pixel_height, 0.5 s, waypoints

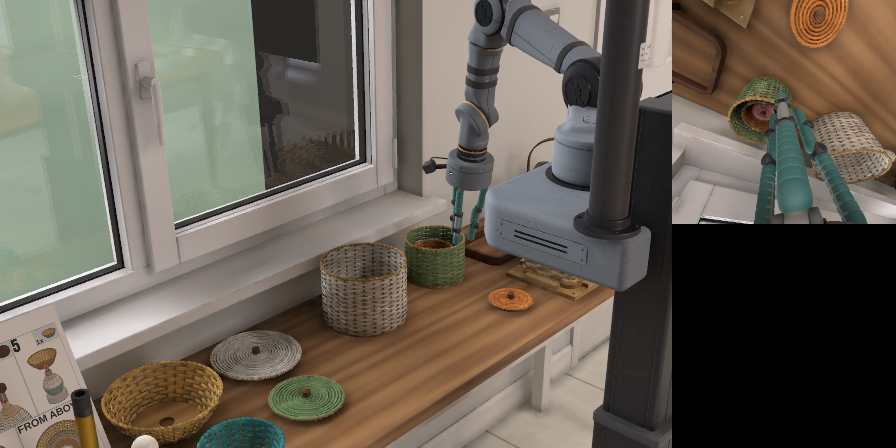R 255 789 1768, -8 99 14, 47 16 -87, 32. Base. Camera 929, -2 39 92, 100 4 0

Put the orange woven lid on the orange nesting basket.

R504251129545500524500
